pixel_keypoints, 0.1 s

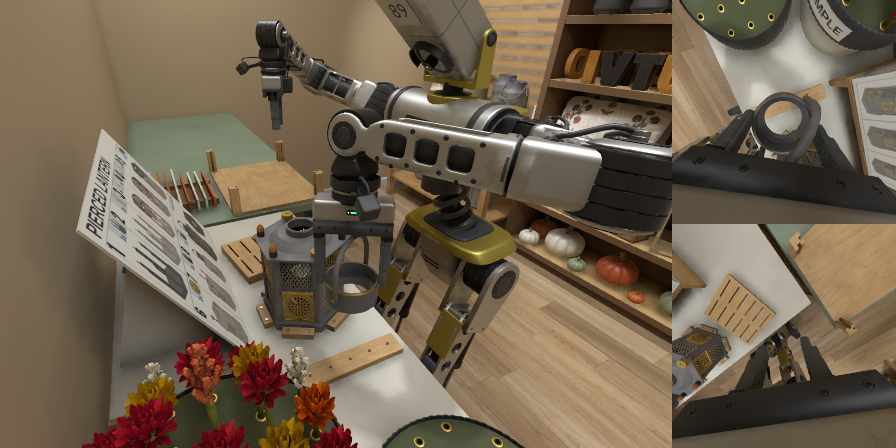R -157 -272 976, 0 88 48, -1 -48 88, 45. L 23 77 548, -2 94 35, -100 -5 8, 81. Base. Camera 546, 0 -88 -48

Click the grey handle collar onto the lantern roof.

R437276500 L499398523471517503529511538
